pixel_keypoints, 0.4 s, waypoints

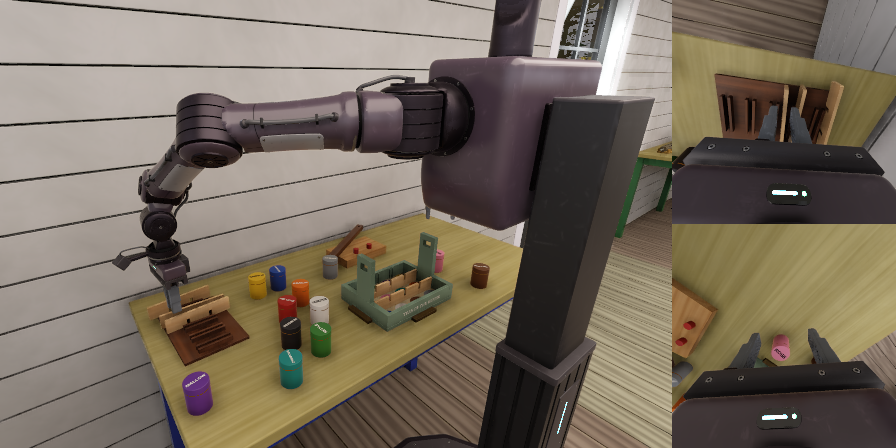R 340 -29 1220, 0 93 37, 100 3 -8, 68. L -379 189 875, 0 93 37, -66 -27 70, 18. Base. Camera 575, 0 -93 -37

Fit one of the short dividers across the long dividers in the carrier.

R606432501589485500616486500 L329557502334620502340630502 B500500500
